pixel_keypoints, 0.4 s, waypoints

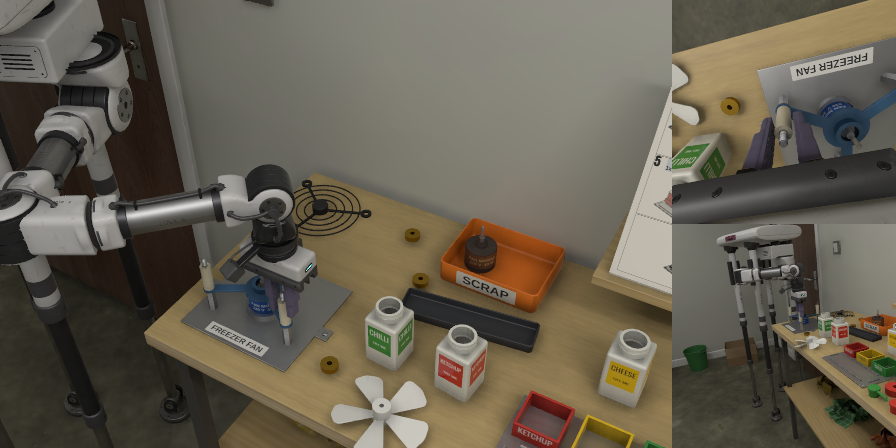R -83 129 1263, 5 77 64, -84 -31 44, 22. Base. Camera 998, -5 -76 -64

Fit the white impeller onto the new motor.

R440531497460624495434607499 B500500500
